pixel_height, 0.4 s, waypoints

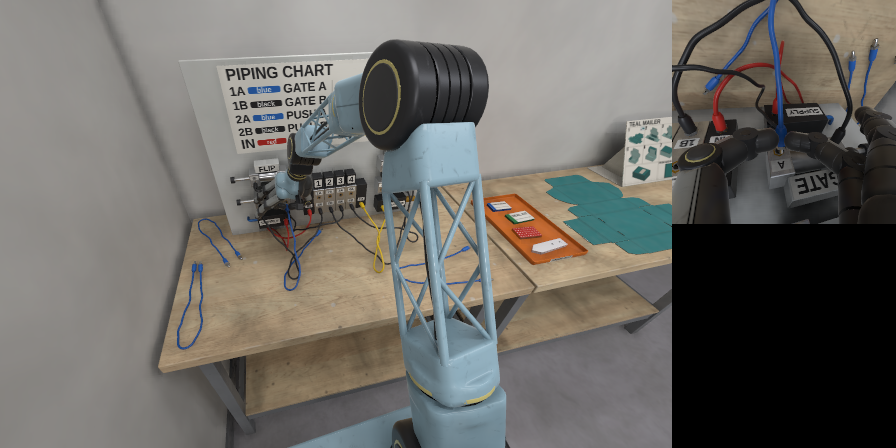R -172 590 792, -32 91 28, -93 -24 -29, 5, tips 0 -18 160, 30 95 176, 0 10 160, -30 94 177. Base. Head -16 40. Camera 750, 0 64 77, 100 0 0

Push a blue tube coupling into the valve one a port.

R285206159501501500495t500520486i500500500m500474481r500501500 B500500500 E497501
